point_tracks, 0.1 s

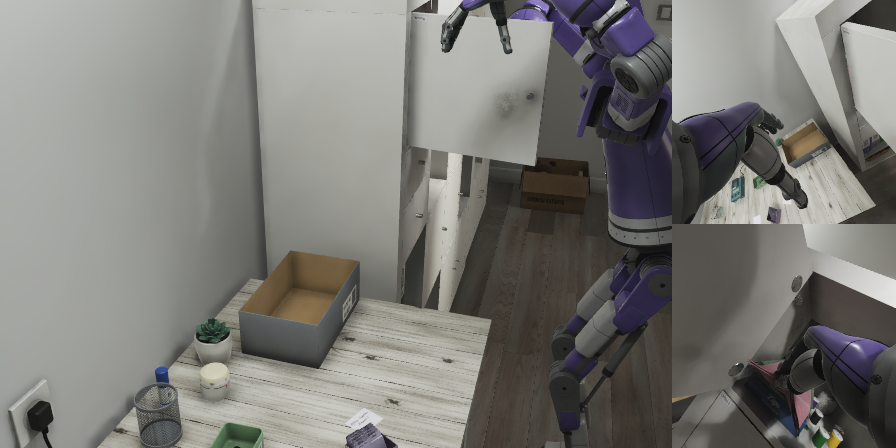R 277 -346 1786, -62 74 26, -77 -52 -37, 0, tips 13 40 124, 22 49 125, 5 51 127, -13 47 122. L 283 -355 1370, 1 90 43, 95 13 -29, 96, tips 15 12 123, 21 -106 124, 4 -106 125, -13 -107 122. Camera 947, -1 -90 -43
0: (472.6, 53.3, 1.755)
1: (444.2, 92.5, 1.790)
2: (438.8, 88.0, 1.782)
3: (0.013, 0.040, 0.124)
4: (0.022, 0.049, 0.125)
5: (0.005, 0.051, 0.127)
6: (-0.013, 0.047, 0.122)
10: (481.9, -17.9, 1.318)
11: (506.4, 47.1, 1.353)
12: (447.9, 43.8, 1.387)
13: (0.015, 0.012, 0.123)
14: (0.021, -0.106, 0.124)
15: (0.004, -0.106, 0.125)
16: (-0.013, -0.107, 0.122)

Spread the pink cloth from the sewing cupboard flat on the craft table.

0: (473.7, 51.0, 1.760)
1: (448.3, 92.2, 1.785)
2: (443.1, 88.1, 1.776)
3: (0.020, 0.077, 0.105)
4: (0.018, 0.027, 0.114)
5: (0.005, 0.036, 0.119)
10: (481.8, -17.8, 1.319)
11: (506.4, 47.1, 1.353)
12: (447.9, 43.9, 1.387)
